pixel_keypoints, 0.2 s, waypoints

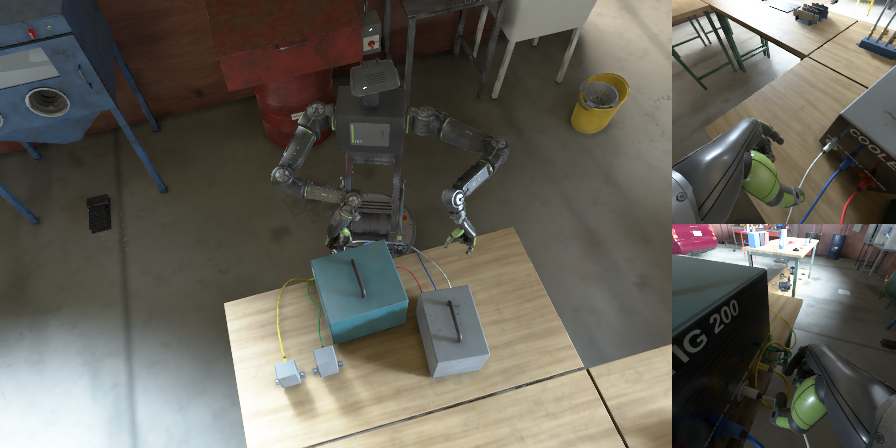R 21 100 2171, 24 84 48, -96 29 -3, 15, tips 17 26 106, 17 68 107, 6 44 75, -10 40 66, -21 39 60. L 469 94 2031, -29 79 54, -95 -28 -11, 49, tips 15 -3 125, 15 -91 126, 7 -44 74, -10 -40 66, -22 -39 59. Base. Camera 2040, -6 -50 -86

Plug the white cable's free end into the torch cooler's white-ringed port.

R491483490505516491493524490t498486507i498516510m500500500r500500500l500500500 L633498500610530500629540500i500500500m500500500r500500500l500500500 B500500500
